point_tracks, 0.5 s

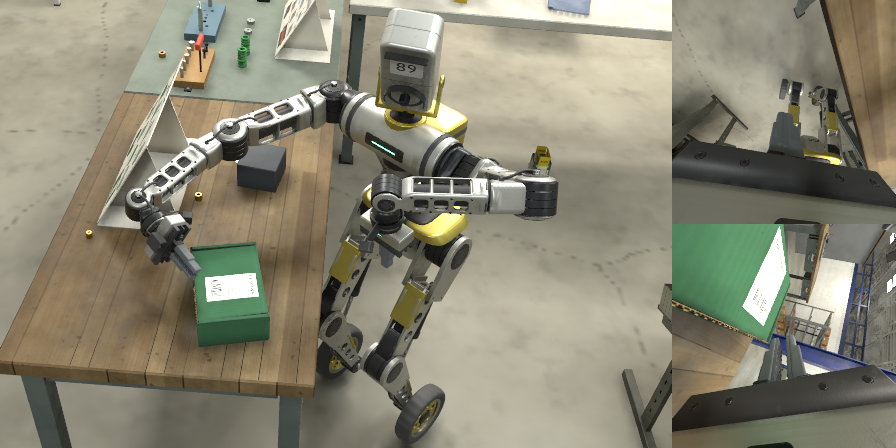R -314 102 1721, 64 70 -31, 55 -70 -46, 9. L 110 79 1697, 5 67 74, -71 -50 50, 0. Base. Camera 2199, 7 -76 -65
0: (160.2, 231.0, 1.758)
1: (188.8, 274.0, 1.728)
2: (194.8, 265.2, 1.715)
10: (385.9, 222.5, 1.608)
11: (382.5, 257.4, 1.702)
12: (389.3, 262.2, 1.692)
base: (0.000, 0.000, 0.000)

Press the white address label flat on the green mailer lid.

0: (174.1, 225.1, 1.725)
1: (199.4, 274.0, 1.731)
2: (209.1, 267.5, 1.721)
10: (386.0, 222.5, 1.608)
11: (382.5, 257.4, 1.702)
12: (389.4, 262.2, 1.692)
